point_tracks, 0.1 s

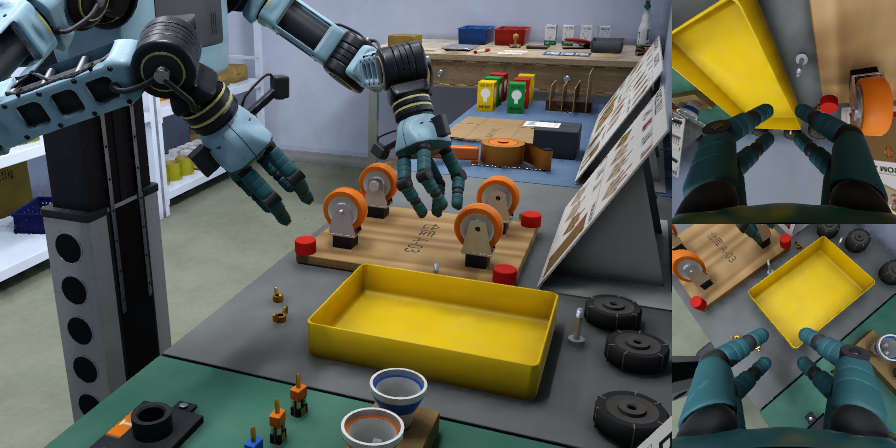R -63 -30 875, 51 65 56, 48 32 -82, 30, tips 19 -23 131, 19 23 131, -19 23 131, -19 -23 131. L 151 -29 1061, 23 96 -17, 67 -4 74, 21, tips 19 19 131, 19 -19 131, -19 -19 131, -19 19 131. Base. Camera 1316, -1 -94 -34
0: (224.2, 126.1, 0.808)
1: (274.9, 192.0, 0.896)
2: (292.4, 204.1, 0.855)
3: (0.019, -0.023, 0.131)
4: (0.019, 0.023, 0.131)
5: (-0.019, 0.023, 0.131)
6: (-0.019, -0.023, 0.131)
10: (416.9, 126.9, 1.081)
11: (445.4, 203.0, 1.076)
12: (429.4, 203.4, 1.046)
13: (0.019, 0.019, 0.131)
14: (0.019, -0.019, 0.131)
15: (-0.019, -0.019, 0.131)
16: (-0.019, 0.019, 0.131)
base: (0.000, 0.000, 0.000)

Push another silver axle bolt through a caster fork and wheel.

0: (224.4, 125.8, 0.809)
1: (274.9, 191.6, 0.896)
2: (292.6, 203.8, 0.855)
3: (0.019, -0.024, 0.131)
4: (0.019, 0.024, 0.131)
10: (412.1, 146.5, 1.080)
11: (447.3, 219.7, 1.083)
12: (427.6, 225.4, 1.058)
